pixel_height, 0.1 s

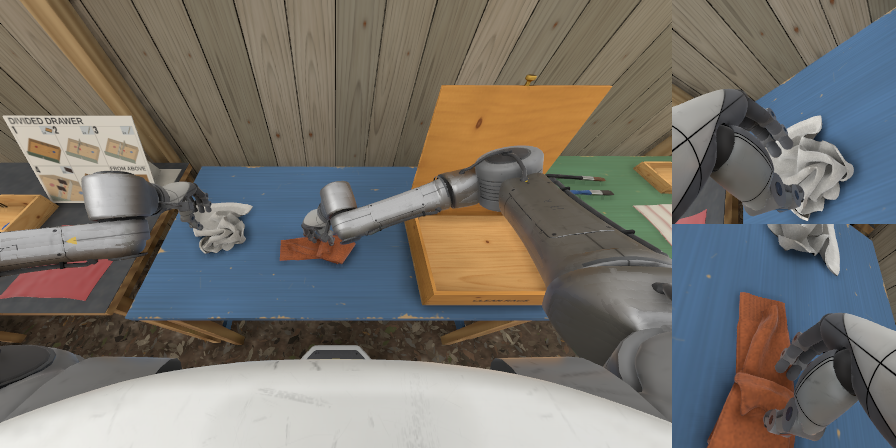R -43 630 374, 25 97 -6, -85 25 46, 44, tips 14 21 134, 25 81 135, 7 81 136, -11 81 131. L -362 487 362, 0 100 0, 11 0 -99, 41, tips 14 -22 134, 25 -79 135, 6 -79 135, -11 -80 131. Base. Head 0 55. Camera 685, 0 82 57, 100 0 0

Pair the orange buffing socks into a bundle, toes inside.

R321239054500500500501t500500500i500501500m500501500r500500500 L201216198500500500501t500500500i500500500m500500500r500500500 B500500500
